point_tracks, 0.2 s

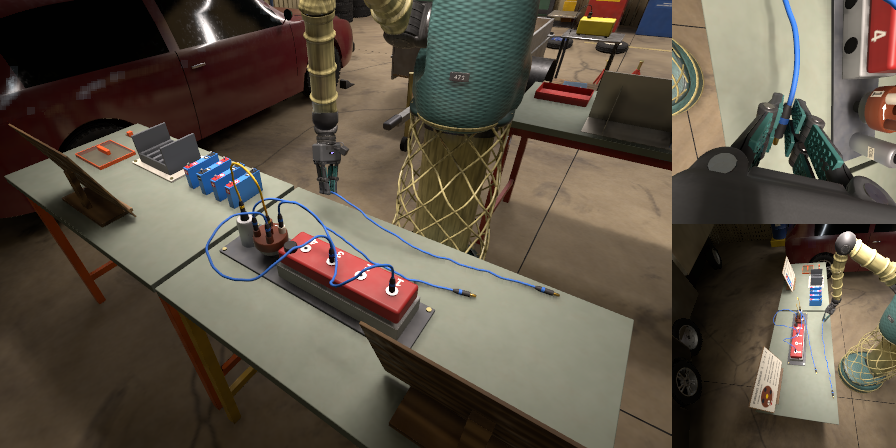R -26 -118 1260, 3 97 23, -82 16 -55, 14. Camera 815, -4 -78 -63
0: (325.8, 151.0, 1.233)
1: (331.3, 187.1, 1.269)
2: (322.9, 188.2, 1.251)

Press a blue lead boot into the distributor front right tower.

0: (321.8, 149.9, 1.233)
1: (324.7, 186.9, 1.250)
2: (319.2, 187.0, 1.241)
